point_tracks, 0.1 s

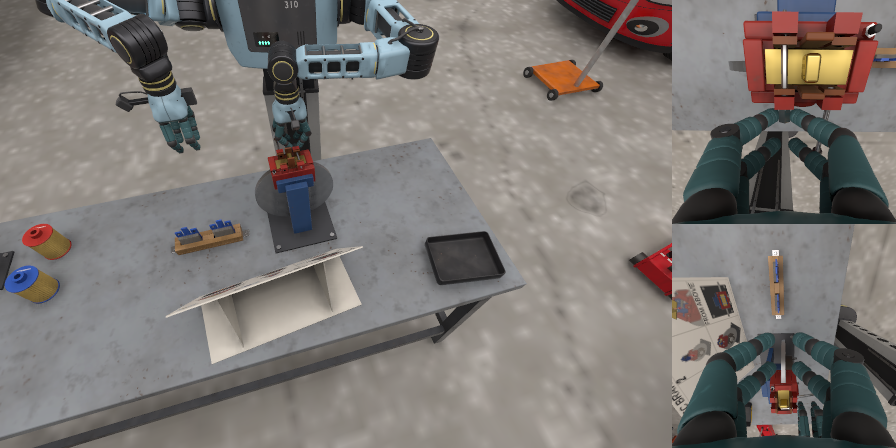R -339 -189 733, -1 56 83, -26 -80 54, 18, tips 19 -17 131, 19 17 131, -19 17 131, -19 -17 131. L -119 -233 890, -1 56 83, -96 22 -16, 9, tips 19 13 131, 19 -12 131, -19 -11 131, -19 13 131. Base. Camera 883, 1 -56 -83
0: (163.5, 93.2, 0.633)
1: (186.6, 145.7, 0.723)
2: (186.4, 134.8, 0.743)
3: (0.019, -0.017, 0.131)
4: (0.019, 0.017, 0.131)
5: (-0.019, 0.017, 0.131)
6: (-0.019, -0.017, 0.131)
10: (287.2, 101.5, 0.791)
11: (287.1, 140.1, 0.888)
12: (297.3, 138.2, 0.893)
13: (0.019, 0.013, 0.131)
14: (0.019, -0.012, 0.131)
15: (-0.019, -0.011, 0.131)
16: (-0.019, 0.013, 0.131)
base: (0.000, 0.000, 0.000)

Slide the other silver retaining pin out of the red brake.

3: (0.019, -0.017, 0.130)
10: (287.2, 101.5, 0.791)
11: (287.0, 140.1, 0.888)
12: (297.4, 138.2, 0.893)
13: (0.019, 0.014, 0.131)
14: (0.019, -0.012, 0.130)
15: (-0.019, -0.006, 0.131)
16: (-0.019, 0.009, 0.131)
